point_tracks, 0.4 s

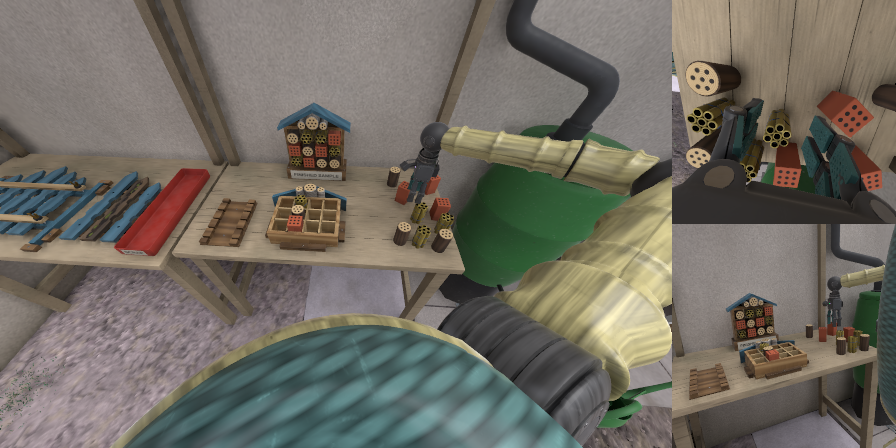R 308 -122 875, -1 65 76, 25 -74 63, 63. Head -26 49. Camera 736, 0 -65 -76
0: (423.2, 165.9, 0.784)
1: (413.5, 198.9, 0.849)
2: (414.1, 185.1, 0.901)
head: (-0.455, 0.863)

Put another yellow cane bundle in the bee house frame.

0: (434.8, 172.2, 0.793)
1: (424.3, 204.3, 0.859)
2: (424.7, 190.5, 0.910)
head: (-0.453, 0.863)
